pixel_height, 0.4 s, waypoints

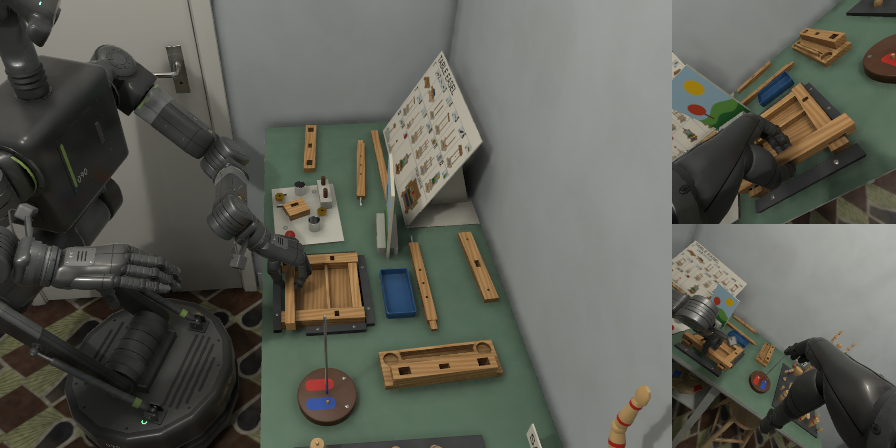R -313 708 568, 41 91 9, 89 -42 18, 96, tips 15 -12 123, 21 106 124, 4 106 125, -13 107 122, -28 104 102. L -104 978 796, 4 100 -4, -100 3 -7, 15, tips 15 -30 124, 23 -60 125, 6 -60 125, -10 -43 56, -22 -42 51. Base. Camera 1021, 0 71 71, 100 0 0

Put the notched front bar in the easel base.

R142287313500500500500 L290284035500501505485t502479493i498511496m500508496r500500500l500500500
